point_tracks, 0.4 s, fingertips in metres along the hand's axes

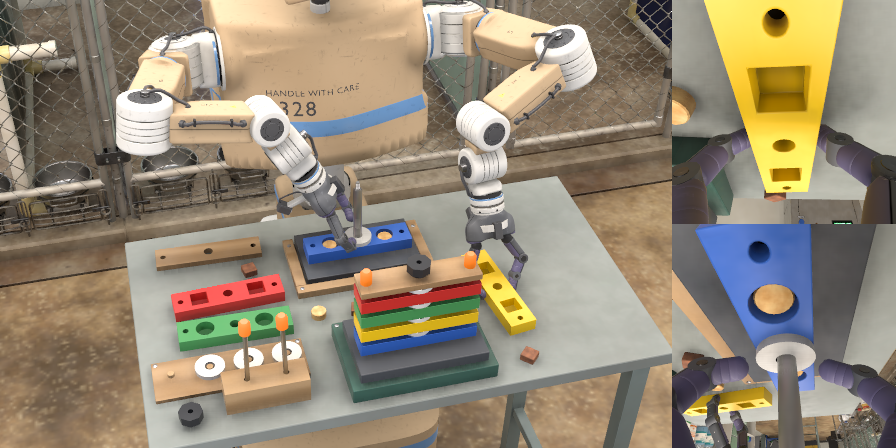R 32 15 1926, 50 62 61, -4 -68 73, 51, tips 0 -34 131, 0 34 133. L 292 115 1873, 15 95 29, 94 -23 27, 43, tips 0 30 145, 0 -30 146. Base. Camera 2168, -1 -77 -64
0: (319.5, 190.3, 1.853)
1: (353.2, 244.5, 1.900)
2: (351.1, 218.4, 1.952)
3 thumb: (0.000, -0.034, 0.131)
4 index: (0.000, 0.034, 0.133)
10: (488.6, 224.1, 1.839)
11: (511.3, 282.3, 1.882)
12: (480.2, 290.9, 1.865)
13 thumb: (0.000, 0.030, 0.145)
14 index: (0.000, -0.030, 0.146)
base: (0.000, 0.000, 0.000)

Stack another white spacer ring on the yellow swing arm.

0: (300.2, 197.7, 1.813)
1: (330.7, 257.3, 1.852)
2: (336.4, 231.2, 1.903)
3 thumb: (0.000, -0.033, 0.130)
4 index: (0.000, 0.033, 0.131)
10: (489.0, 206.0, 1.820)
11: (505.3, 268.3, 1.857)
12: (479.5, 272.2, 1.849)
13 thumb: (0.000, 0.000, 0.134)
14 index: (0.000, 0.013, 0.127)
